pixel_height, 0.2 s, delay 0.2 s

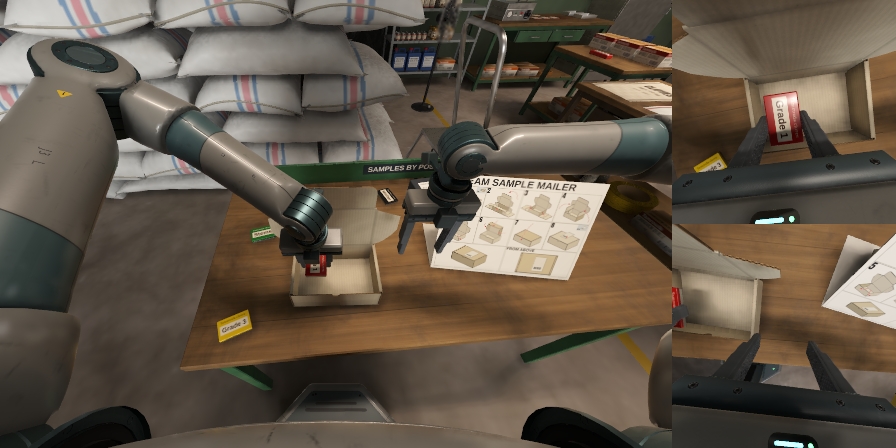R 201 460 325, 0 100 0, 100 0 3, 80. L -53 538 332, -1 97 24, 100 1 3, 54. Base. Head 0 49. Camera 672, 0 76 66, 100 0 0

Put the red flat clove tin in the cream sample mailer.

R419246212 L315262129500500500495 B500500500 E499500
